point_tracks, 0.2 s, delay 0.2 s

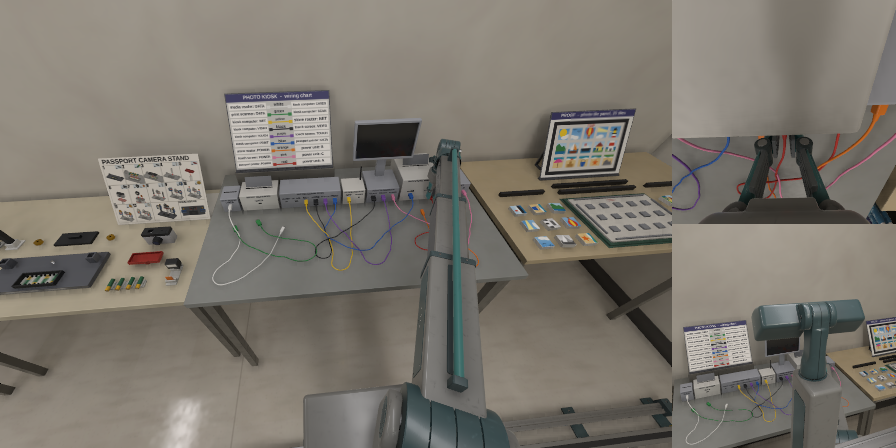R 416 -127 1142, 0 66 75, 100 -7 7, 11. Base. Camera 1659, 0 -68 -73
0: (438.4, 171.8, 1.051)
1: (426.7, 194.2, 1.140)
2: (433.6, 193.7, 1.143)
base: (0.000, 0.000, 0.000)

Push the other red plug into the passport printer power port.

0: (438.1, 172.6, 1.056)
1: (427.6, 194.6, 1.146)
2: (432.1, 194.3, 1.147)
